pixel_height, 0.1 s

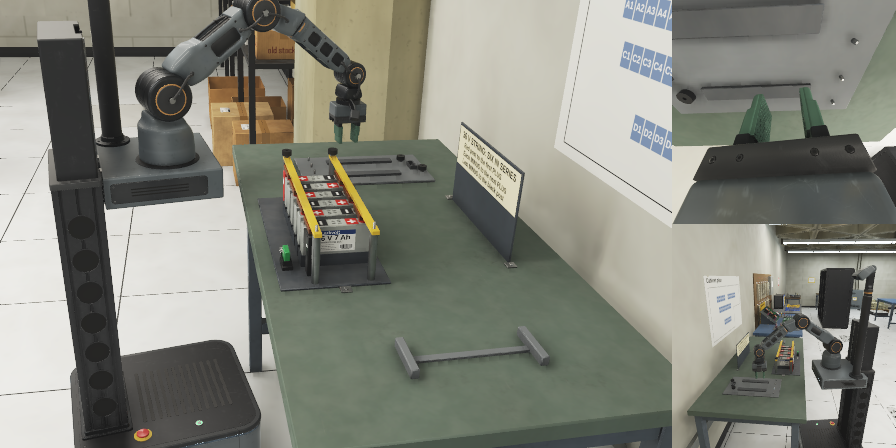R 55 638 1960, -1 100 -1, -94 -1 -35, 38. Base. Camera 739, 2 42 91, 100 -4 0

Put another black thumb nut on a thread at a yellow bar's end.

R354139082501470499500 B500500500
